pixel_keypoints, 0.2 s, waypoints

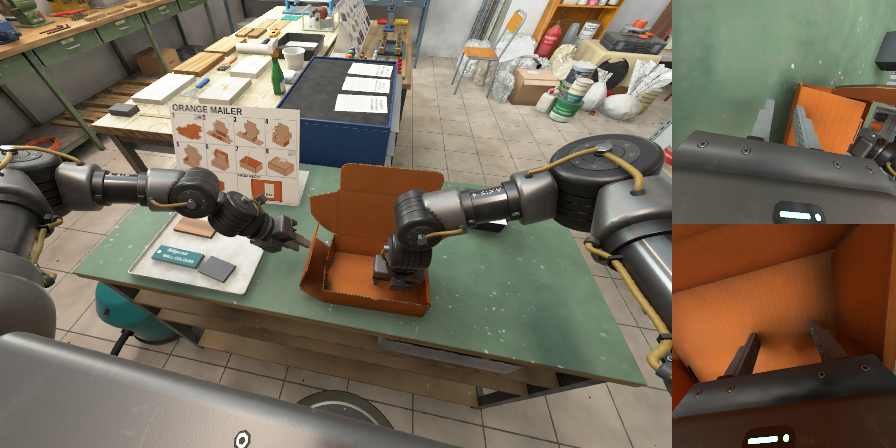R 146 154 676, 3 50 86, 99 12 -10, 70. L -95 56 686, 58 37 73, 82 -26 -51, 28. Base. Head 12 50. Camera 632, 0 -64 -76

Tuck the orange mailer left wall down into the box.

R561565519535585516572593515 L438507471482523476461531492 B500500500
